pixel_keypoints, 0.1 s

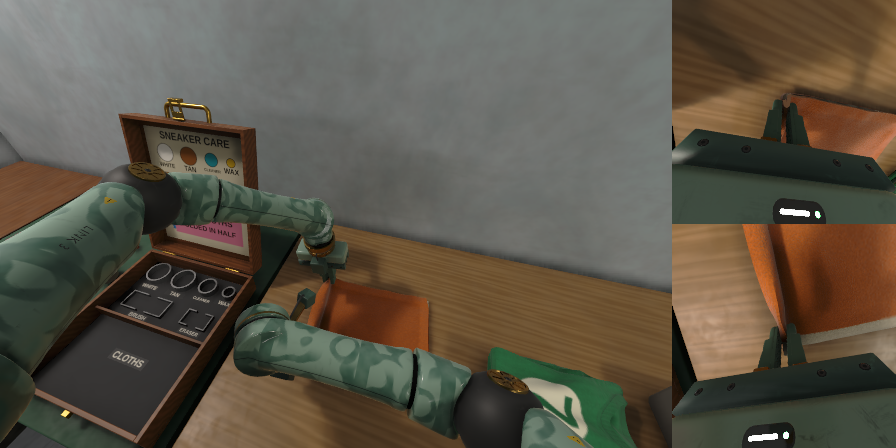R -65 263 544, 16 51 84, 97 9 -24, 10. L -18 138 695, 13 72 68, 97 6 -25, 8. Base. Head 17 40. Camera 591, 0 -76 -65

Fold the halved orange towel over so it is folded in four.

R457678468466687474478692478 L493526472500575481493573477 B500500500
